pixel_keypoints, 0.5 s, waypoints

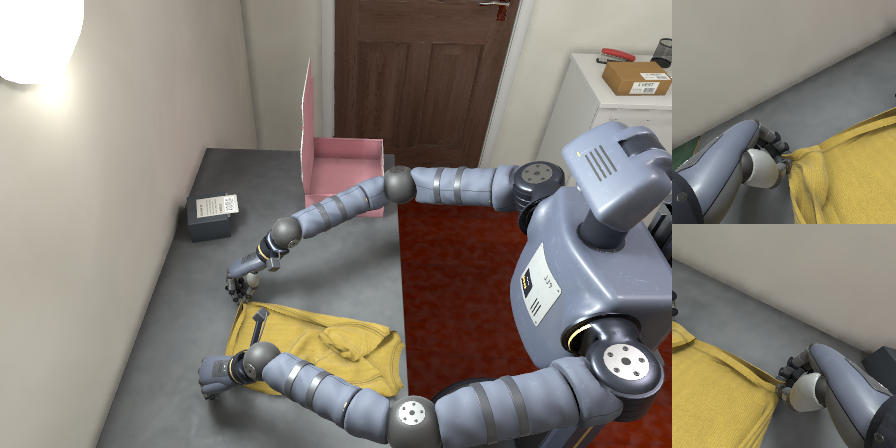R -234 191 1312, -7 87 48, -100 -7 -1, 0, tips 15 44 123, 22 56 126, 4 55 124, -12 51 122, -27 53 109. L -248 339 1149, -4 52 85, 100 7 0, 0, tips 15 -45 122, 22 -58 125, 5 -53 124, -13 -51 121, -28 -53 109. Base. Camera 1879, 1 -71 -70

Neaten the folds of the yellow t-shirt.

R406550499t501506498i500496499m500500500r500500500l500500500 L375726474t502490496i499511496m500501500
